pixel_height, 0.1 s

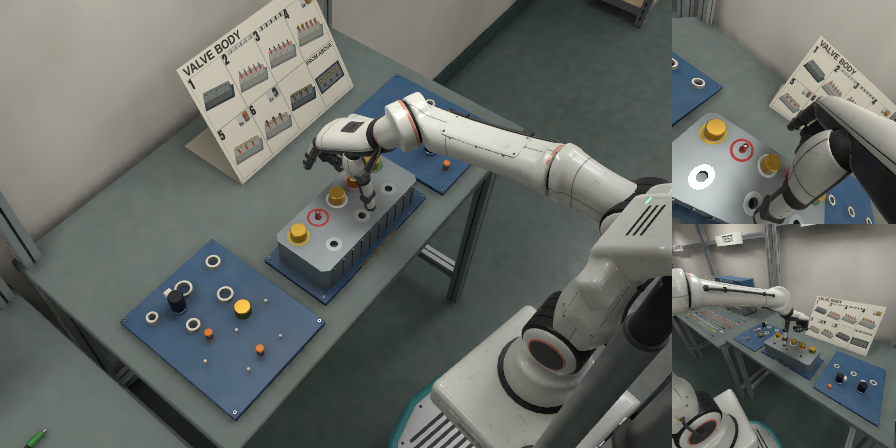R 7 1094 897, -3 100 2, -78 -3 63, 100, tips 21 -16 175, 21 148 176, 9 62 106, -14 57 94, -30 55 85. Base. Camera 1224, 0 81 59, 100 0 0

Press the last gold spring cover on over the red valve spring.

R337182130500500500501t500500501i501500501m500500499r500500500l500500500 B500500500
